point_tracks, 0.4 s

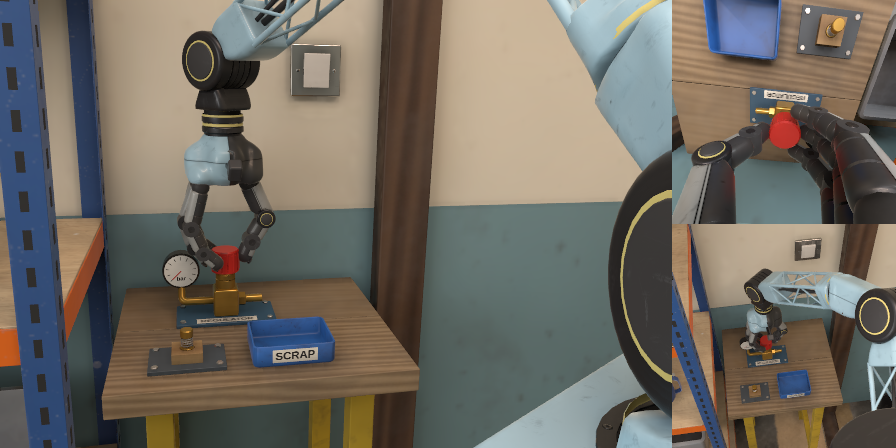R -168 38 976, -2 97 25, -96 5 -27, 36, tips 0 -29 177, 30 17 178, 0 30 180, -30 17 178. Camera 398, 3 -97 -25
0: (222.9, 170.1, 0.945)
1: (242.8, 247.0, 0.983)
2: (205.9, 249.2, 0.968)
3: (0.000, -0.029, 0.177)
4: (0.030, 0.017, 0.178)
5: (0.000, 0.030, 0.180)
6: (-0.030, 0.017, 0.178)

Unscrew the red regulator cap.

0: (222.6, 170.6, 0.947)
1: (232.5, 245.3, 0.995)
2: (215.2, 251.7, 0.960)
3: (0.000, -0.016, 0.172)
4: (0.030, 0.017, 0.179)
5: (0.000, 0.019, 0.177)
6: (-0.030, 0.017, 0.179)
